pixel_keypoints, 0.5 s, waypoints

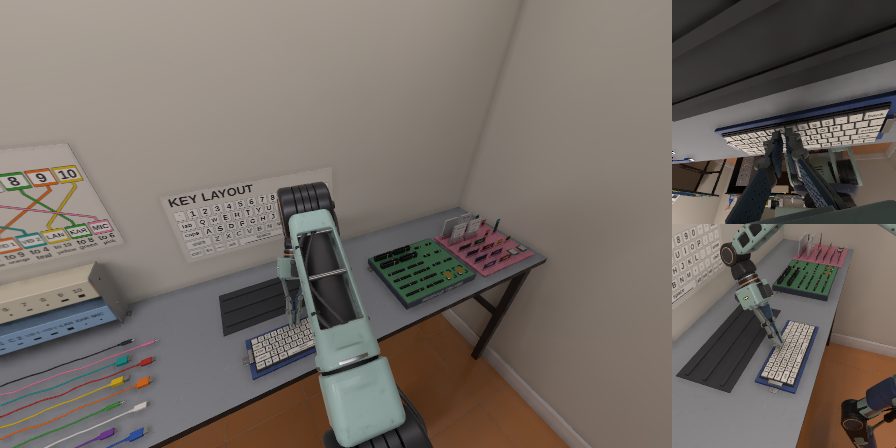R -129 284 780, 1 100 -7, 94 2 35, 7. Camera 716, 0 -83 -56

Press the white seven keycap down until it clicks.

R457575494451636492463633496
